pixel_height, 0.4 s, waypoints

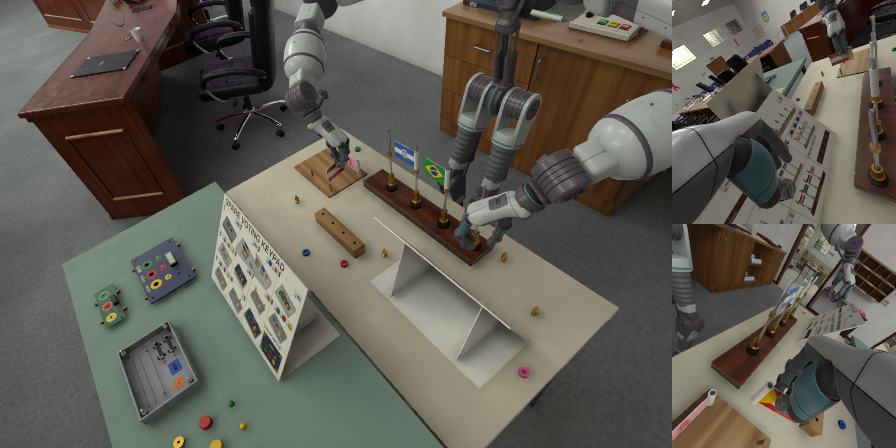R -112 859 1099, -1 100 1, 70 1 -71, 0, tips 21 47 153, 33 64 154, 9 65 154. L 251 776 617, -1 100 0, 99 1 -13, 26, tips 21 -35 153, 34 -81 155, 9 -81 154. Base. Camera 1017, -10 73 68, 99 14 0

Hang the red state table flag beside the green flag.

R356165223500554500500t501509496i499495498m500495498 L481239240500500500500t500500500i500500500m500500500 B500500500
